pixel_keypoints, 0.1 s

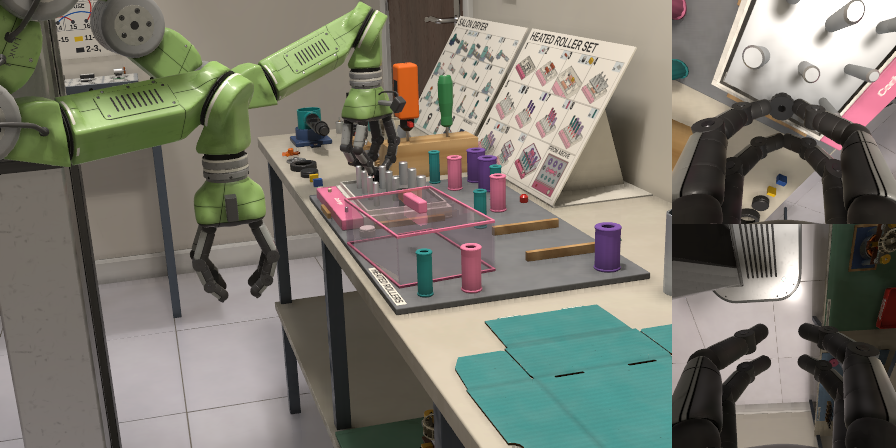R -132 81 1239, 7 95 29, 98 -11 15, 29, tips 19 -22 147, 18 22 146, -18 22 147, -18 -22 146. L 63 -108 1714, 6 95 30, -74 24 -62, 18, tips 20 14 146, 18 -20 146, -18 -5 142, -18 5 142. Base. Camera 1245, -6 -95 -29

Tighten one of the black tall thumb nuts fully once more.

R393461500383592500422585501i500500500m500500500r500500499 L531316501529413504539409497t499471484i500540477m500526483r500473482 B500500500
